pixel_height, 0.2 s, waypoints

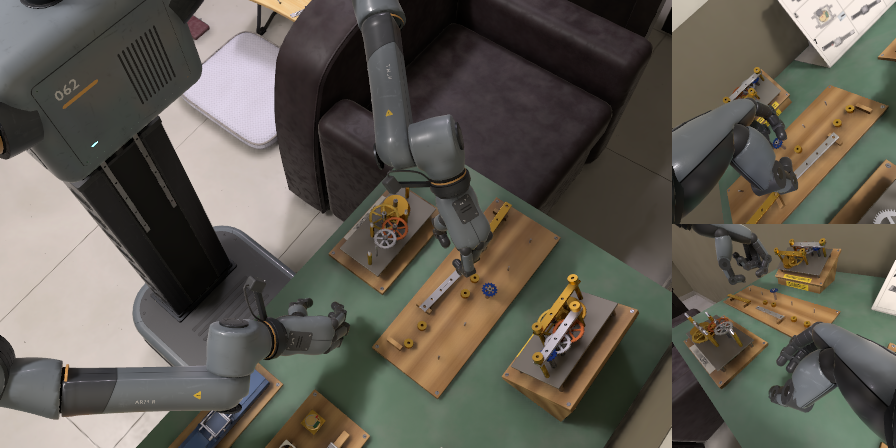R -102 1095 420, 7 74 67, 95 16 -28, 30, tips 17 23 123, 26 70 125, 6 70 125, -15 71 121. L 129 1048 493, -7 100 -3, -56 -1 83, 13, tips 17 -25 107, 26 -66 108, 6 -44 74, -13 -40 66. Base. Camera 1158, -6 88 47, 100 7 0

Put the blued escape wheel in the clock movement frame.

R320307063499501500501t500500500i500500500m500499500r500500500 L490280071500484499504t500503501i500496501m500500500r500500501 B500500500
